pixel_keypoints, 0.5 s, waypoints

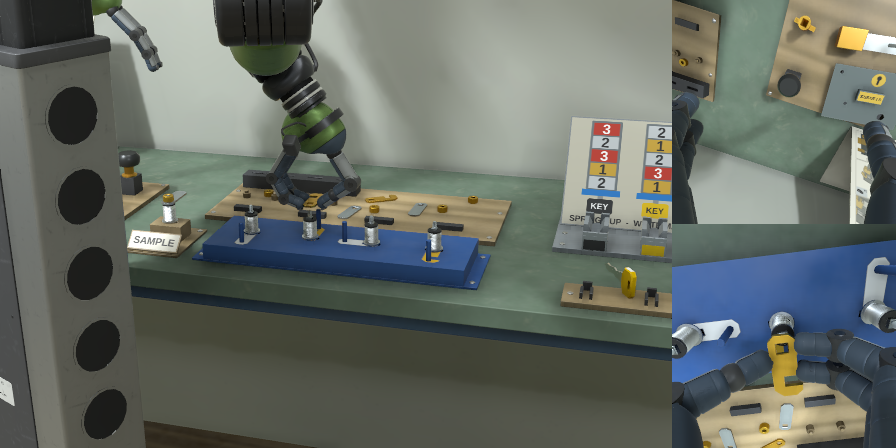R -34 -23 1445, -3 93 37, -95 -14 27, 14, tips 0 -16 128, 12 15 130, -12 15 130. L -363 -252 1630, 16 93 33, -98 11 15, 126, tips 0 75 145, 12 -74 147, -12 -74 147. Base. Camera 552, -1 -94 -35

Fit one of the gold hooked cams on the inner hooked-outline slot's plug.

R477363503481484504468482502t500505497i500495498m500496498 L257154500 B500500500
